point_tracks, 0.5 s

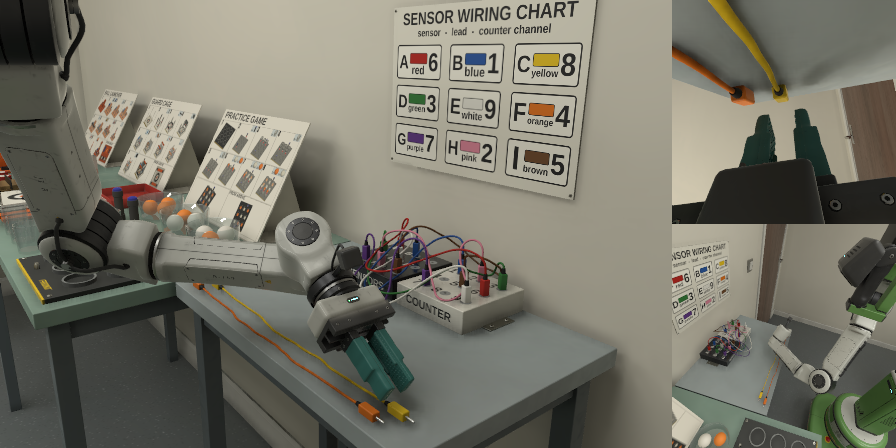R 67 188 699, 50 71 -50, 81 -17 57, 21. Base. Camera 418, 0 -96 -28
0: (340.7, 302.7, 0.758)
1: (378.3, 386.7, 0.687)
2: (404.1, 375.7, 0.711)
base: (0.000, 0.000, 0.000)

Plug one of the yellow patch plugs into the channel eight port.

0: (341.1, 317.4, 0.763)
1: (376.5, 403.4, 0.691)
2: (406.3, 389.9, 0.718)
